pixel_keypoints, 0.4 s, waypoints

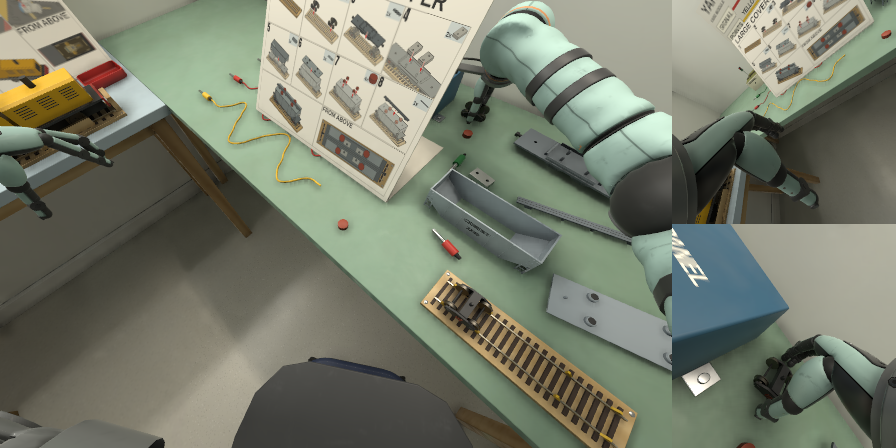R 318 -263 562, 6 49 87, 53 -75 39, 66, tips 13 0 105, 17 79 105, 3 79 105. L -369 -55 350, 6 49 87, -42 80 -42, 81, tips 13 10 103, 18 -89 104, 3 -90 105. Base. Camera 1198, -6 -49 -87

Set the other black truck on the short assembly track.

R666239500633340505643312495t500507500i500491500m501492500 L132327500208482500269403500 B500500500
